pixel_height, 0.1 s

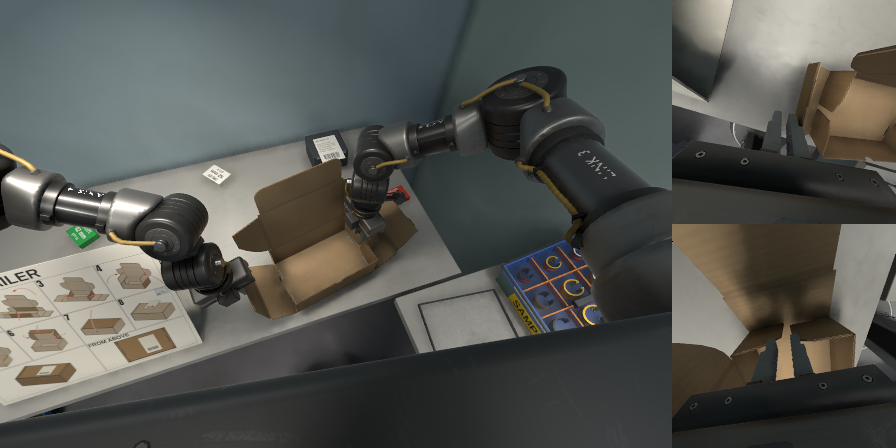R 64 676 404, -2 100 3, 50 4 -86, 19. L -219 646 233, 6 99 15, 87 -12 48, 9. Base. Head -9 57. Camera 758, 0 84 54, 100 0 0

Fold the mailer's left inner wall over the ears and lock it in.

R360235072499500499502 L251285108513502487527 B500500500
